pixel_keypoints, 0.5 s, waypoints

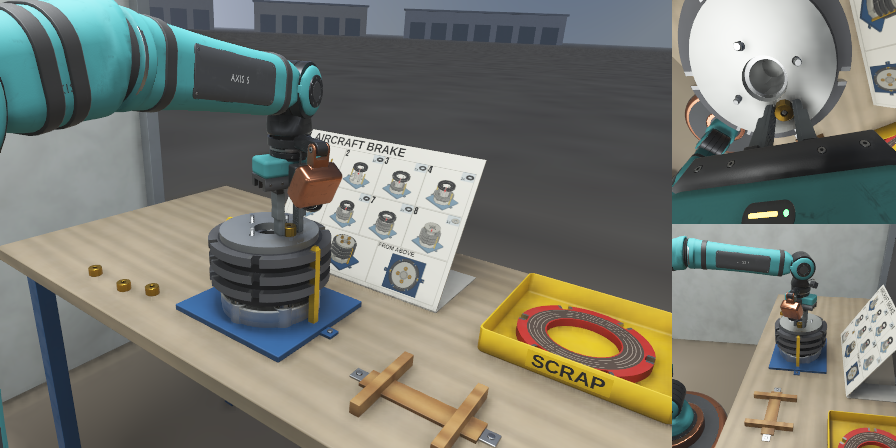R -79 3 864, -4 94 35, 82 -17 55, 25. Camera 482, 4 -94 -35

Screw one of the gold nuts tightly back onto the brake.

R453397500446502510458500490
